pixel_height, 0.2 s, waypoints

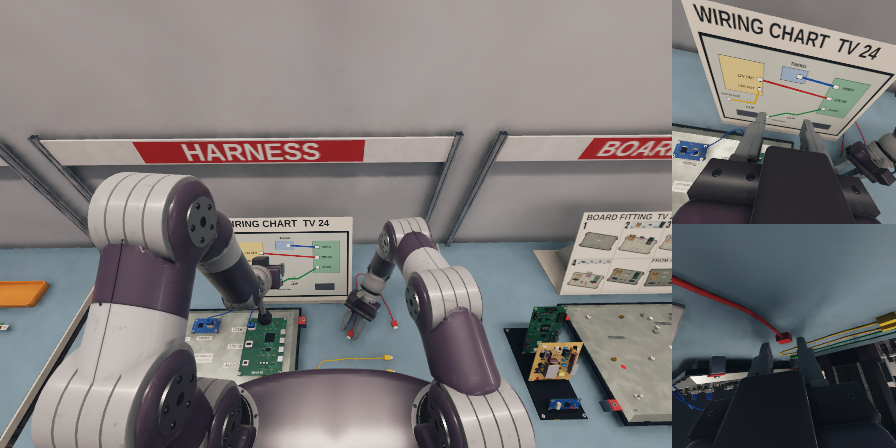R 44 874 310, -40 72 -57, 82 0 -58, 36. L -176 642 393, -1 74 67, 100 0 2, 50. Base. Camera 899, 0 76 65, 100 0 0

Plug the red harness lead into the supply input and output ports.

R349331020500500500500 L269268258 B501500500
